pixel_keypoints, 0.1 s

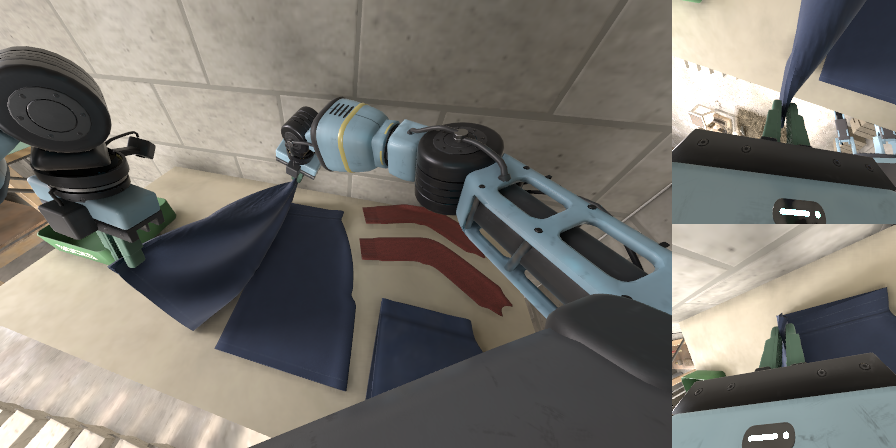R -115 -141 668, -22 27 94, 89 45 8, 7. L -304 46 328, -24 75 61, 94 34 -4, 9. Base. Head -17 46. Camera 521, 0 -70 -72

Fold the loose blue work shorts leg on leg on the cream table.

R466395500458426500466433500 L270444490309553492294544491 B500500500
